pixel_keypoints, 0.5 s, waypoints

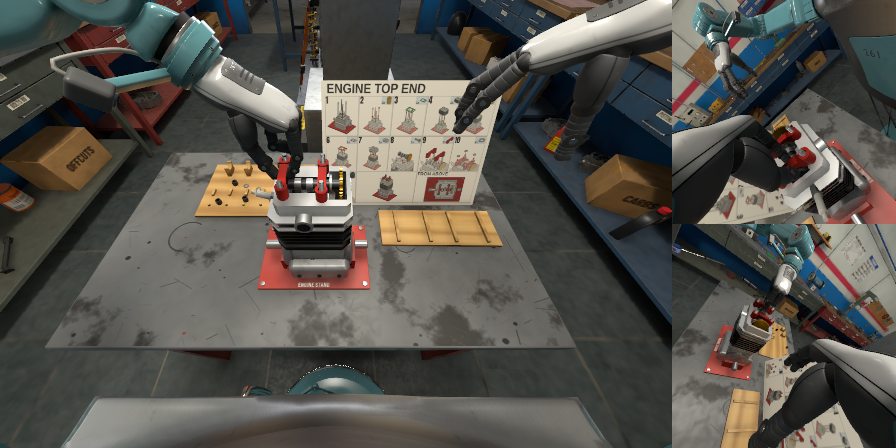R 217 -110 279, 0 58 82, -86 -41 29, 96, tips 16 -12 123, 21 105 124, 4 106 126. L -80 -78 327, 2 57 82, -100 4 0, 0, tips 16 -37 124, 17 -59 125, 7 -45 62. Base. Head 0 55. Camera 494, 0 -57 -82

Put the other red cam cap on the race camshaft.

R766169499723388502626349497t500500501i500501500m500500500 L420291516439422511453422511t502488496i501512496m500500500 E499500
